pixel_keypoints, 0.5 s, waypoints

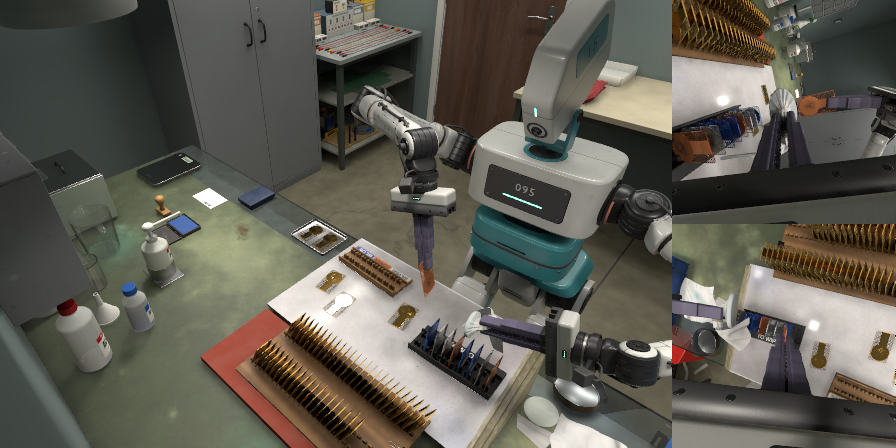R 194 84 998, 11 94 31, -78 -11 61, 1. L 310 207 940, -78 -11 62, -18 -90 -40, 10. Base. Camera 942, -3 -80 -60

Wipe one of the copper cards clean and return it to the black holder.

R585478500591556502585555498 L668622576613599572613610568 B500500500
